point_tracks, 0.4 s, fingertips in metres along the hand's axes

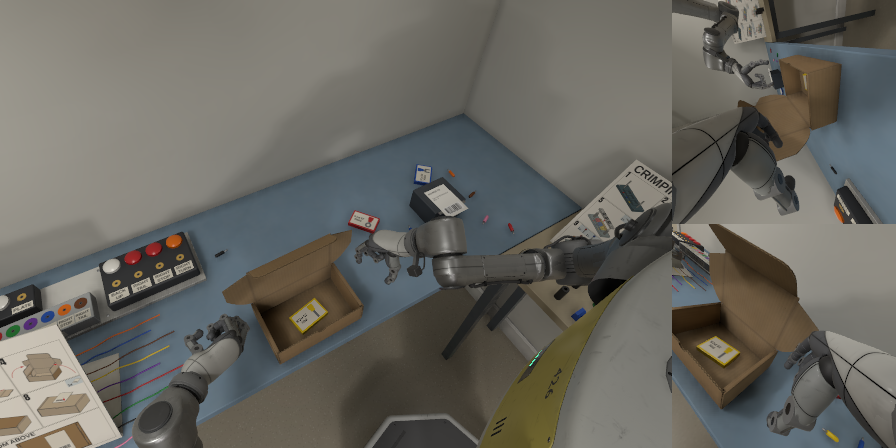R 92 114 941, -18 69 70, -75 -56 35, 47, tips 12 7 133, 16 95 135, 7 47 80, -10 44 71. L -255 213 798, -43 -41 81, -89 35 -29, 30, tips 14 -19 122, 17 -82 124, 6 -47 81, -11 -43 71. Base. Camera 927, 2 -61 -79
0: (385.4, 236.9, 0.856)
1: (383.0, 277.1, 0.929)
2: (361.6, 260.9, 0.952)
3 thumb: (0.012, 0.007, 0.133)
4 index: (0.016, 0.095, 0.135)
5 middle: (0.007, 0.047, 0.080)
6 ring: (-0.010, 0.044, 0.071)
10: (224.6, 365.2, 0.701)
11: (201.7, 329.8, 0.791)
12: (225.1, 319.5, 0.805)
13 thumb: (0.014, -0.019, 0.122)
14 index: (0.017, -0.082, 0.124)
15 middle: (0.006, -0.047, 0.081)
16 ring: (-0.011, -0.043, 0.071)
base: (0.000, 0.000, 0.000)

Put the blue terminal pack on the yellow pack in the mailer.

0: (400.5, 210.3, 0.904)
1: (399.9, 246.8, 0.987)
2: (378.1, 233.4, 1.006)
3 thumb: (0.011, 0.008, 0.133)
10: (225.5, 364.3, 0.702)
11: (202.4, 329.1, 0.791)
12: (225.8, 318.8, 0.806)
13 thumb: (0.015, -0.019, 0.122)
16 ring: (-0.011, -0.043, 0.070)
